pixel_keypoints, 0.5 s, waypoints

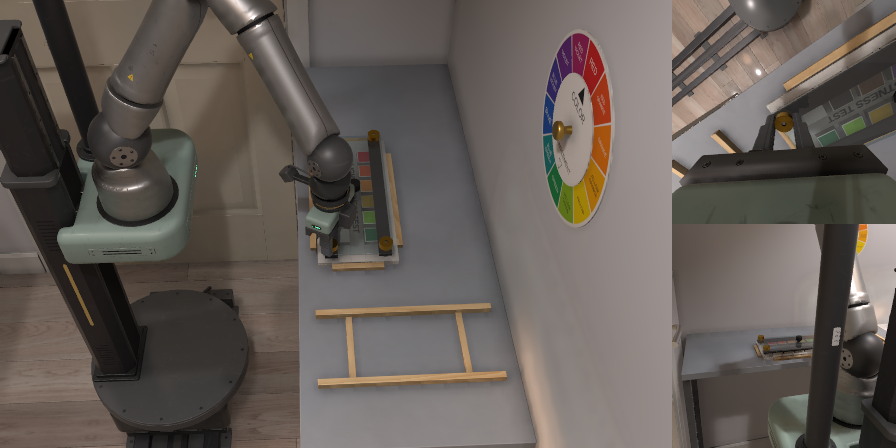R -10 37 1365, 0 65 76, 43 -68 59, 24. Base. Camera 1103, 0 -66 -75

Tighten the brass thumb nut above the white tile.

R493464500488544497500512503 B500500500
